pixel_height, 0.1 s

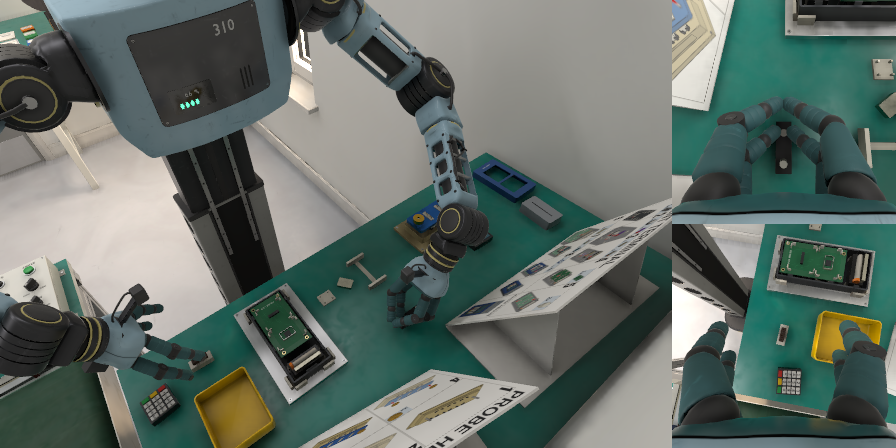R -316 610 316, 37 84 40, 73 0 -69, 112, tips 19 -66 131, 19 66 131, -19 66 131, -19 -66 131. L 86 705 401, -49 80 -35, -59 0 81, 0, tips 19 6 132, 19 -8 131, -19 -11 132, -19 11 131. Base. Camera 741, -4 73 68, 100 6 0

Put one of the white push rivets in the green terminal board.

R169339131t500500500i500500500m500500500r500500500 L400310059t500495497i500508496m500510496r500490496 B500500500
